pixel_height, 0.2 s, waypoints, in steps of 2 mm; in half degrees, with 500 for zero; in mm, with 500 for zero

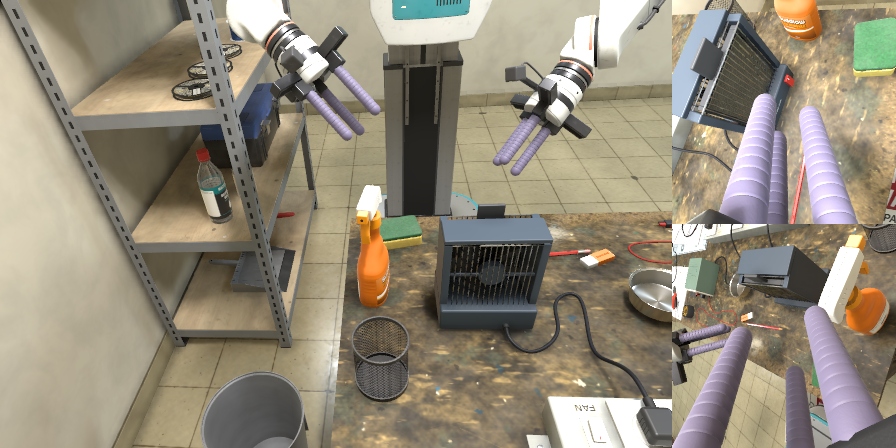R 8 315 650, 62 62 -48, -66 7 -75, 50. L 256 418 669, -64 63 -43, -39 21 89, 24. Camera 1374, -6 62 79, 100 9 0

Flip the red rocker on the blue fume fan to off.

R384135524498484502488 L491179462492506494476
